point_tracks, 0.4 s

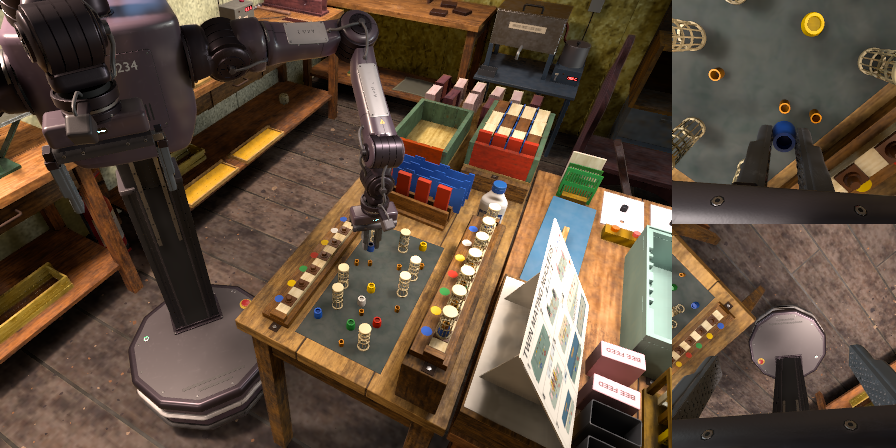R -292 -46 589, -2 74 68, -90 28 -33, 110. L 91 52 1117, -1 74 68, -98 12 -16, 20. Base. Camera 864, 2 -74 -68
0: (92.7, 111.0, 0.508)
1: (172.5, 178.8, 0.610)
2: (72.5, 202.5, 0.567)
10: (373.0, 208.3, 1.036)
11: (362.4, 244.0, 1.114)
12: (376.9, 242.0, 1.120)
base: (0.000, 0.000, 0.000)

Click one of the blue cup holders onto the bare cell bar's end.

0: (91.9, 111.5, 0.507)
1: (172.1, 179.2, 0.610)
2: (71.9, 203.1, 0.567)
10: (364.7, 185.0, 1.066)
11: (356.6, 221.1, 1.144)
12: (367.1, 219.8, 1.149)
